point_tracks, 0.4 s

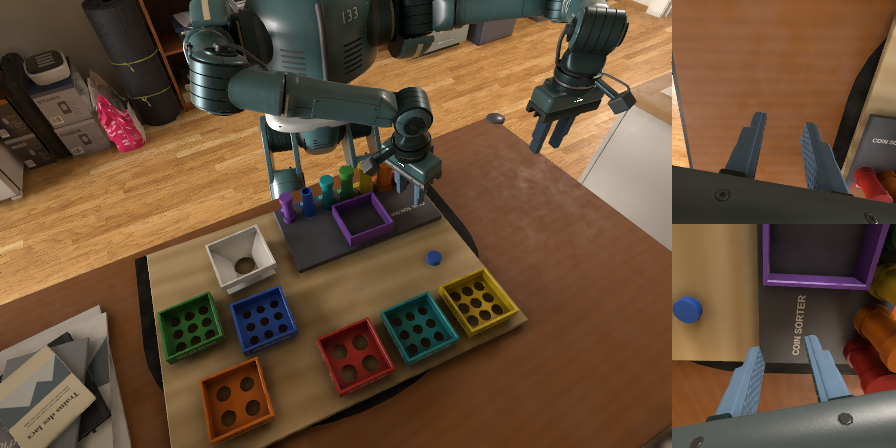R 153 -64 785, 15 55 82, -63 -58 51, 38. L 400 -154 728, 6 64 77, -95 27 -15, 33. Base. Camera 683, -5 -63 -77
0: (409.8, 150.3, 0.687)
1: (419.8, 199.6, 0.770)
2: (399.1, 184.4, 0.800)
10: (570.8, 84.6, 0.636)
11: (532.6, 145.5, 0.724)
12: (556.7, 138.9, 0.732)
base: (0.000, 0.000, 0.000)

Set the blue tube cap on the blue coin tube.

0: (426.1, 198.0, 0.669)
1: (438.5, 242.6, 0.750)
2: (420.7, 222.9, 0.783)
10: (570.8, 84.8, 0.636)
11: (532.6, 145.6, 0.725)
12: (556.6, 139.1, 0.732)
